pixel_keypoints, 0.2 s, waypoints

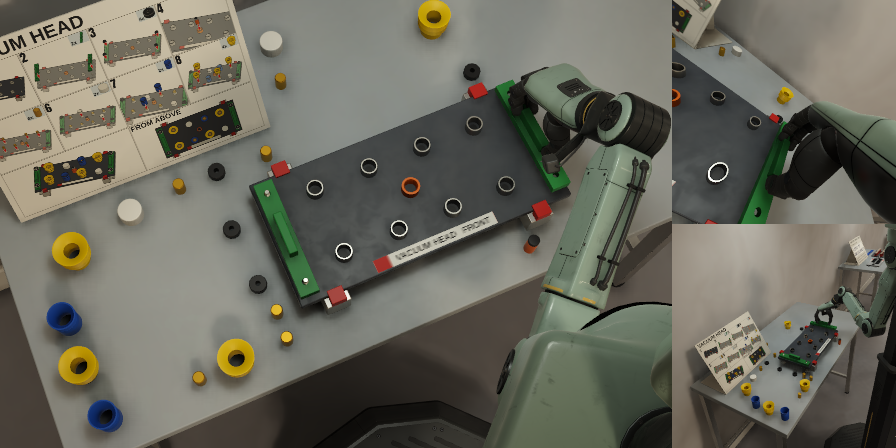R 304 -146 1433, -1 33 94, -39 -87 30, 59, tips 20 16 149, 31 97 150, 8 90 150, -14 52 67. Base. Camera 2245, 1 -33 -94

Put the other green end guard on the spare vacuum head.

R715302504707383505688332502t502512499i498489499m501500500r500499500 B500500500
